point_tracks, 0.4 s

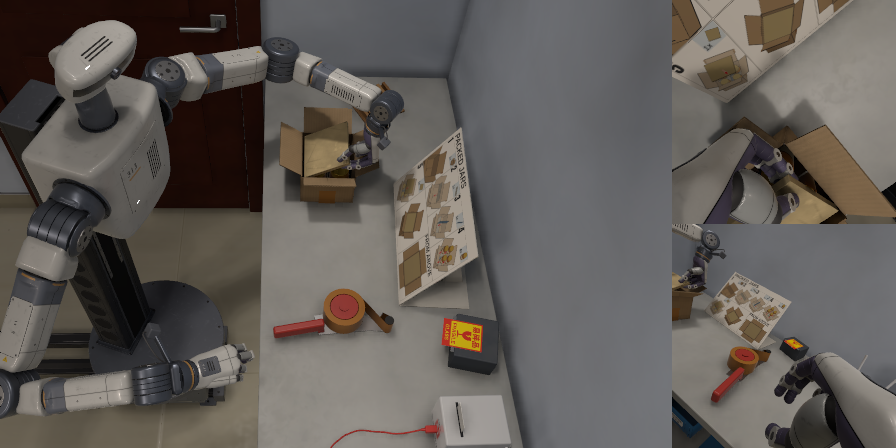R -222 293 1404, 16 24 96, 92 -38 -6, 31, tips 15 24 124, 24 70 126, 6 69 125, -10 41 66, -21 39 59. L 25 -173 1829, -84 33 43, -54 -50 -68, 4, tips 14 -32 124, 23 -51 125, 6 -50 125, -10 -43 55, -22 -42 50. Base. Camera 1550, 7 -58 -81
0: (212.9, 356.7, 1.289)
1: (221.1, 363.5, 1.406)
2: (242.5, 355.0, 1.403)
3: (0.015, 0.024, 0.124)
4: (0.024, 0.070, 0.126)
5: (0.006, 0.069, 0.125)
6: (-0.010, 0.041, 0.066)
7: (-0.021, 0.039, 0.059)
10: (381.1, 145.1, 1.777)
11: (341.5, 159.0, 1.820)
12: (346.0, 163.9, 1.837)
13: (0.014, -0.032, 0.124)
14: (0.023, -0.051, 0.125)
15: (0.006, -0.050, 0.125)
16: (-0.010, -0.043, 0.055)
17: (-0.022, -0.042, 0.050)
base: (0.000, 0.000, 0.000)

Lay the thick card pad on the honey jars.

0: (213.1, 356.8, 1.289)
1: (221.3, 363.6, 1.406)
2: (242.7, 355.1, 1.403)
7: (-0.021, 0.039, 0.060)
10: (381.2, 145.1, 1.777)
11: (341.2, 158.6, 1.819)
12: (346.6, 164.3, 1.838)
13: (0.014, -0.028, 0.124)
14: (0.023, -0.054, 0.125)
15: (0.006, -0.054, 0.126)
16: (-0.010, -0.043, 0.056)
17: (-0.021, -0.041, 0.051)
